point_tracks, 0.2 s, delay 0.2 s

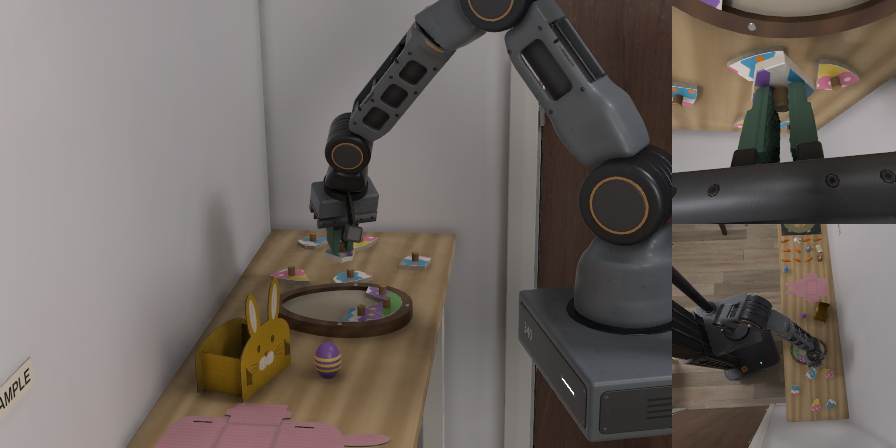R 6 25 1792, -8 78 62, -95 13 -28, 11. Base. Camera 690, -3 -95 -32
0: (345.2, 178.5, 1.717)
1: (348.3, 237.5, 1.796)
2: (329.6, 240.1, 1.788)
base: (0.000, 0.000, 0.000)

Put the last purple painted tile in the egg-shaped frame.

0: (350.0, 203.0, 1.661)
1: (365.1, 263.9, 1.734)
2: (352.4, 263.1, 1.739)
